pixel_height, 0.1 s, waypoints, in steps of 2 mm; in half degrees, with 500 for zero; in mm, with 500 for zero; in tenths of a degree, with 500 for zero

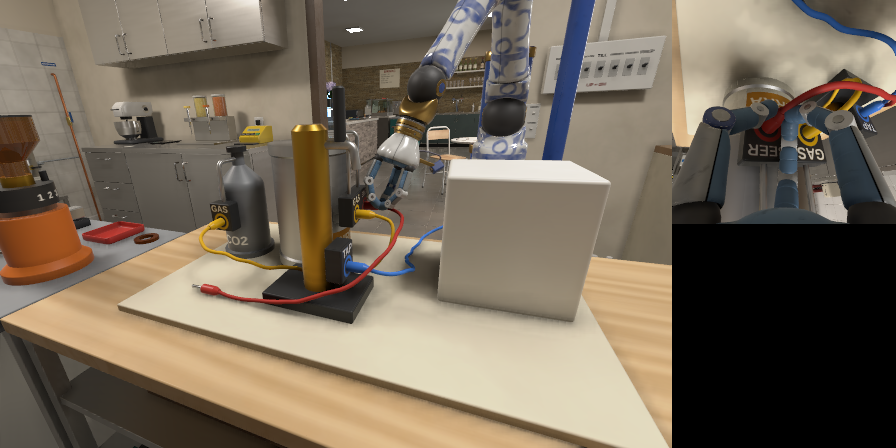R 86 194 643, -38 92 -13, -34 -26 -91, 6, tips 0 -15 145, 6 6 142, -3 9 142. Base. Camera 1114, -1 34 94, 100 4 0

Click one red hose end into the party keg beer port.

R377204460500500500525t500532478i471481470m527478471 B500500499
